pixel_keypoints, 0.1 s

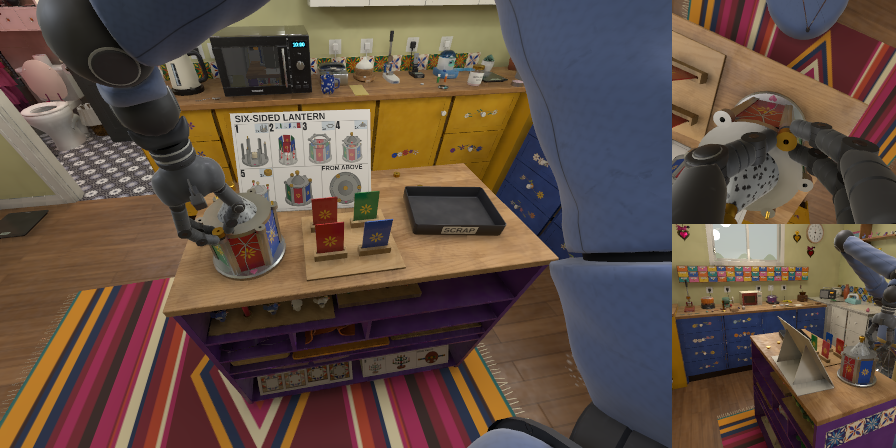R -249 12 555, 3 65 76, -87 39 -30, 12, tips 0 -18 176, 15 16 178, -15 16 177. Camera 555, 0 -73 -68

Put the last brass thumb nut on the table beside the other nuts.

R358442501386501502378510501t500506497i500497499m500499500
